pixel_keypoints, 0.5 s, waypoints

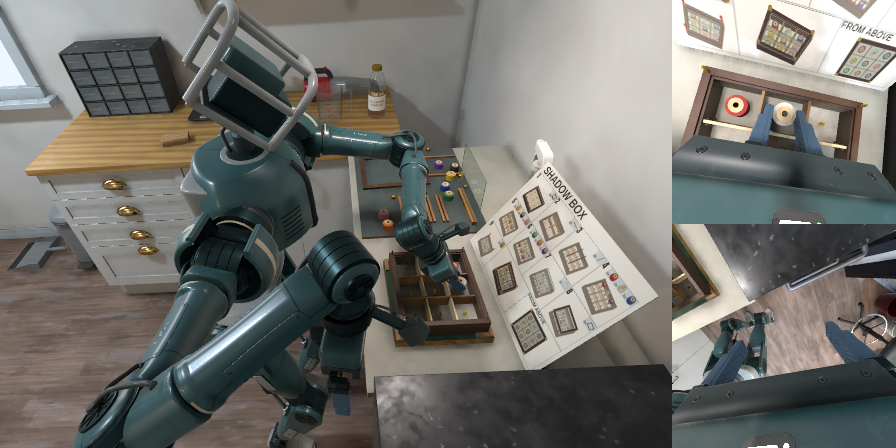R 19 199 562, 5 74 67, -17 67 -72, 110. L 295 137 963, 61 57 54, 3 67 -74, 30. Base. Camera 834, -5 -74 -67

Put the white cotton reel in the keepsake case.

R509634500 L595551513620595524617585501 B500500500
